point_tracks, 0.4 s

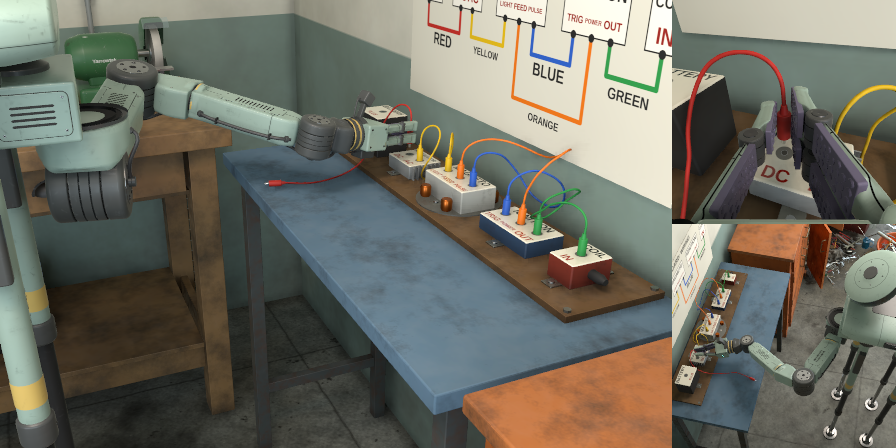R 146 -195 1537, 75 -13 65, 65 30 -70, 12. Base. Camera 542, -1 -91 -41
0: (363.0, 132.8, 1.459)
1: (399.2, 128.4, 1.548)
2: (410.1, 131.6, 1.526)
base: (0.000, 0.000, 0.000)

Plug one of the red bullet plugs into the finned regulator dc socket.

0: (363.4, 132.7, 1.459)
1: (401.7, 129.0, 1.543)
2: (408.5, 131.0, 1.529)
